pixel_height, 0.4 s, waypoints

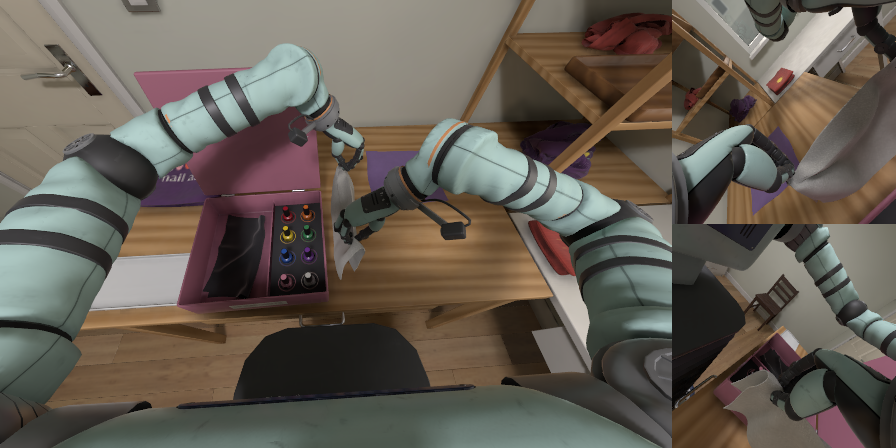R 37 358 192, -8 100 -1, -99 -8 -9, 0, tips 15 37 102, 18 49 105, 4 49 104. L 21 359 370, -8 100 0, -99 -8 -9, 0, tips 13 -41 101, 14 -47 105, 4 -46 104. Base. Head -3 52. Camera 590, 0 85 52, 100 0 0

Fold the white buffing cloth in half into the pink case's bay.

R313240232499500509500t501515493i499486494m500495498 L310169231498500509501t502487494i502514494m501504498 E499500
